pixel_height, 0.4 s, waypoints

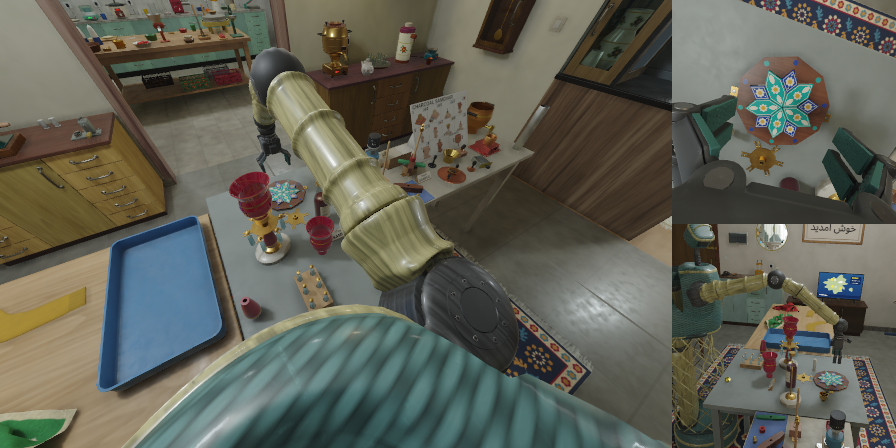R -290 641 913, 0 100 0, 87 0 50, 112. Base. Head -48 49. Camera 817, 0 76 65, 100 0 0

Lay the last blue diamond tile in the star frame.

done
